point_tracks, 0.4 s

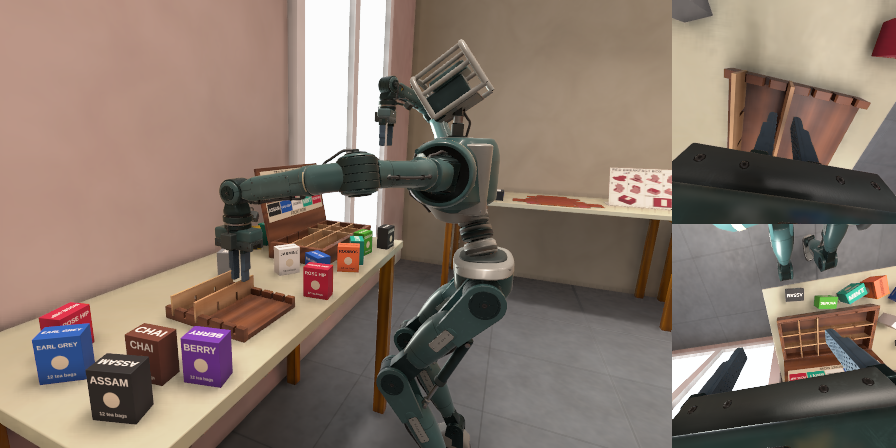R 191 -312 1428, -2 98 22, -36 20 -91, 110. L -237 126 924, -1 98 22, 89 11 -44, 21. Base. Camera 405, 2 -98 -22
0: (386.4, 109.0, 1.402)
1: (388.7, 141.6, 1.487)
2: (380.7, 141.6, 1.369)
10: (237.2, 226.9, 0.897)
11: (245.8, 275.5, 0.915)
12: (233.0, 272.6, 0.933)
base: (0.000, 0.000, 0.000)

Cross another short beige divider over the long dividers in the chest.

0: (386.5, 108.9, 1.402)
1: (388.7, 141.6, 1.487)
2: (380.7, 141.5, 1.368)
10: (237.4, 236.1, 0.902)
11: (245.9, 284.2, 0.920)
12: (233.1, 281.1, 0.938)
